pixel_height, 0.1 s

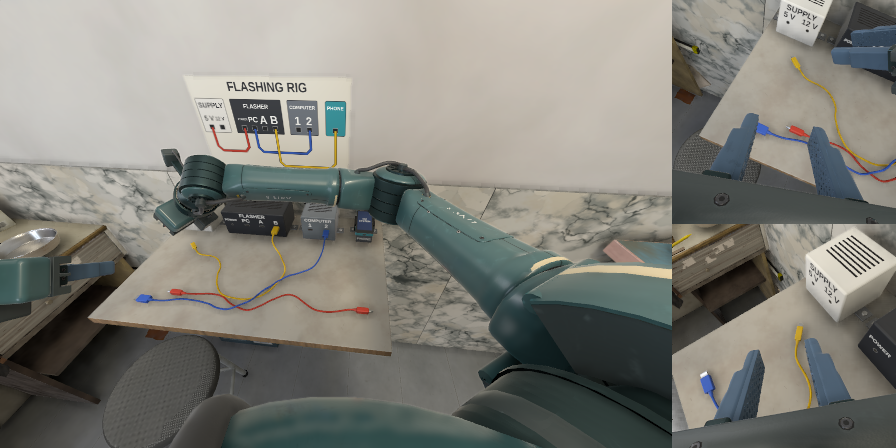R -331 305 386, -63 68 37, 48 -4 88, 38. L -391 276 227, -7 68 73, 99 -1 10, 46. Base. Head -25 39. Camera 439, 0 63 78, 100 0 0

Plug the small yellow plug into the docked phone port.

R179228098496524500500 L084269163500500500500 B500500500
